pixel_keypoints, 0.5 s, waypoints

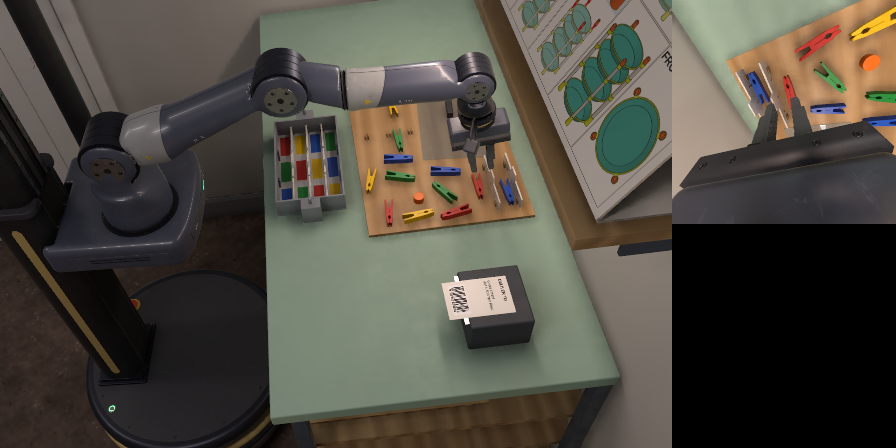R 292 -121 1348, 23 61 76, -97 18 15, 22. Base. Camera 1922, -8 -63 -77

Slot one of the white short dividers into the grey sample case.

R641345500655407500634413500 B531464534
